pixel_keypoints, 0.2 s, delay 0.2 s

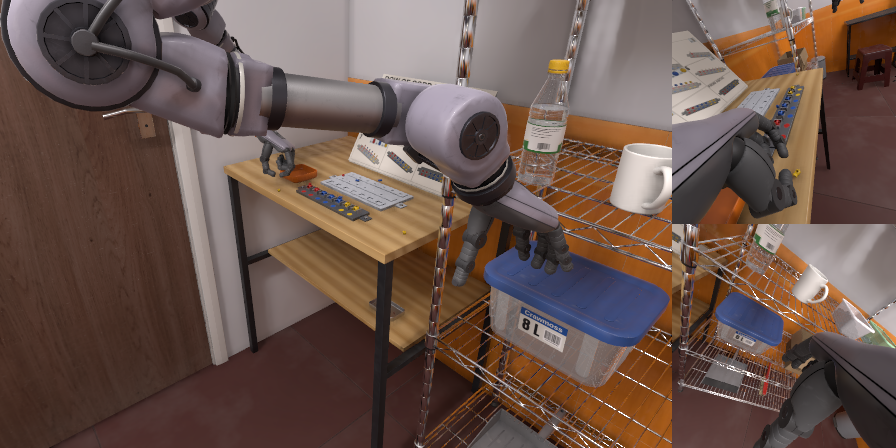R 207 54 556, 1 89 45, 91 -20 36, 96, tips 15 -12 123, 26 105 124, 5 106 125, -16 106 122, -40 102 103. L -163 -130 1217, -5 99 15, -96 -9 28, 5, tips 16 -32 109, 22 -61 110, 5 -43 75, -11 -40 66, -27 -38 59. Base. Camera 1273, -1 -89 -45

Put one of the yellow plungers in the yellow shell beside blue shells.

R675431500t500500500i500500500 L440368521435431501448431511t500500500i500500500m500500500r500500499l500500500
